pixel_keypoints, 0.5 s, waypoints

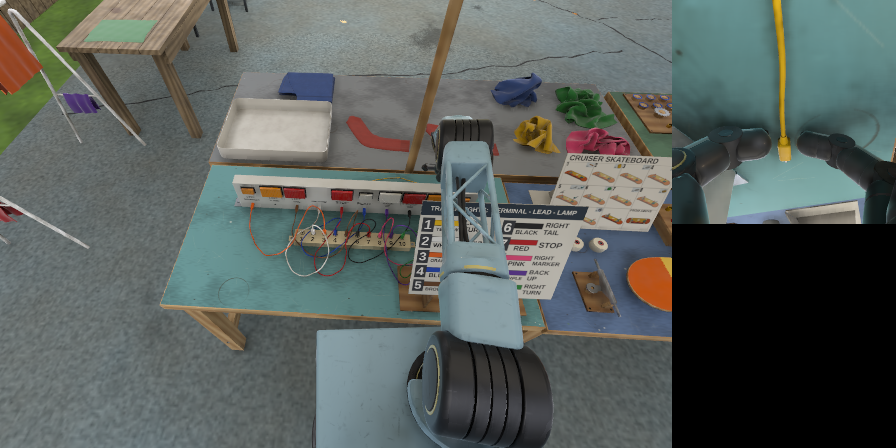R 488 -135 1356, 34 61 71, 45 -77 45, 21, tips 0 -23 157, 30 122 159, 0 21 160, -30 125 157. Base. Head -2 57. Camera 1912, 0 -55 -83

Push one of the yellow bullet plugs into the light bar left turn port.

R610423503611456505614449501t500504501i500503497m500490500r500500501 B500500500 E500500
